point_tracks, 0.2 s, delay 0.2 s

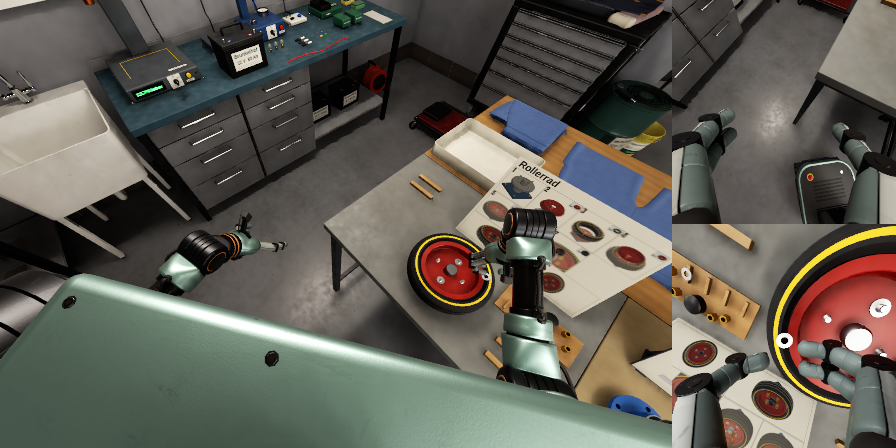R 435 133 695, 18 55 81, -94 -14 31, 28, tips 0 -23 130, 12 21 131, -12 22 131. L -211 39 730, 25 -8 97, 92 34 -21, 107, tips 0 63 145, 12 -61 147, -12 -62 147. Base. Camera 797, 0 -51 -86
0: (506.0, 250.7, 0.597)
1: (499.6, 272.2, 0.687)
2: (480.4, 268.8, 0.702)
3: (0.000, -0.023, 0.130)
4: (0.012, 0.021, 0.131)
5: (-0.012, 0.022, 0.131)
10: (238.1, 242.4, 0.614)
11: (282.3, 243.9, 0.717)
12: (245.3, 228.8, 0.743)
13: (0.000, 0.063, 0.145)
14: (0.012, -0.061, 0.147)
15: (-0.012, -0.062, 0.147)
base: (0.000, 0.000, 0.000)

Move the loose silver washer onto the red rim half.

0: (503.3, 253.9, 0.612)
1: (497.3, 274.5, 0.703)
2: (478.8, 271.2, 0.717)
5: (-0.012, 0.023, 0.130)
10: (238.1, 242.5, 0.614)
11: (282.3, 243.9, 0.717)
12: (245.3, 228.8, 0.743)
15: (-0.012, -0.062, 0.146)
